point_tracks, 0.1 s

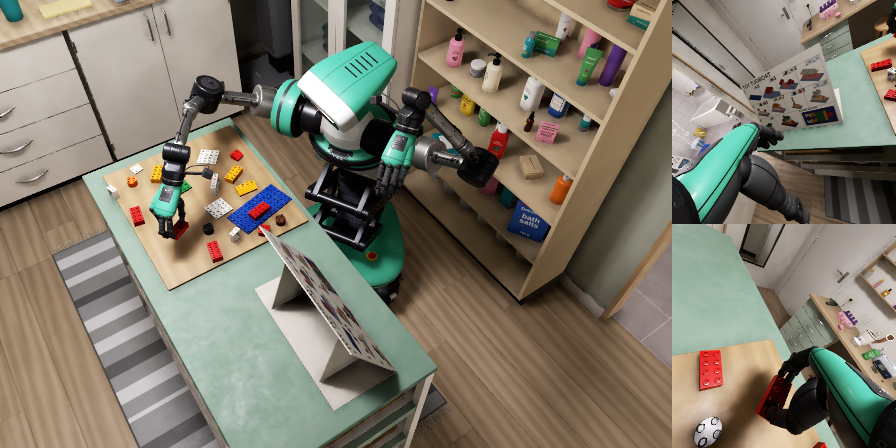R -462 8 1683, -2 63 78, -33 73 -60, 44, tips 16 17 125, 23 76 125, 6 76 125, -10 43 57, -22 41 52. L 141 -124 1559, -1 64 77, 43 -69 58, 96, tips 15 12 123, 21 -106 124, 4 -106 125, -13 -107 122, -28 -104 102. Base. Camera 1412, 1 -63 -78
0: (166.8, 198.3, 1.589)
1: (180.8, 217.7, 1.702)
2: (169.8, 234.0, 1.663)
3: (0.016, 0.017, 0.125)
4: (0.023, 0.076, 0.125)
5: (0.006, 0.076, 0.125)
6: (-0.010, 0.043, 0.057)
7: (-0.022, 0.041, 0.052)
10: (391.8, 143.4, 1.467)
11: (395.7, 162.9, 1.593)
12: (379.5, 190.9, 1.526)
13: (0.015, 0.012, 0.123)
14: (0.021, -0.106, 0.124)
15: (0.004, -0.106, 0.125)
16: (-0.013, -0.107, 0.122)
17: (-0.028, -0.104, 0.102)
base: (0.000, 0.000, 0.000)

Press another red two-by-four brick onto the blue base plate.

0: (166.8, 198.3, 1.589)
1: (179.5, 219.5, 1.697)
2: (171.0, 232.1, 1.668)
3: (0.018, 0.051, 0.115)
4: (0.022, 0.061, 0.121)
5: (0.005, 0.060, 0.120)
7: (-0.022, 0.042, 0.051)
10: (391.8, 143.3, 1.466)
11: (395.6, 162.7, 1.593)
12: (379.5, 190.8, 1.526)
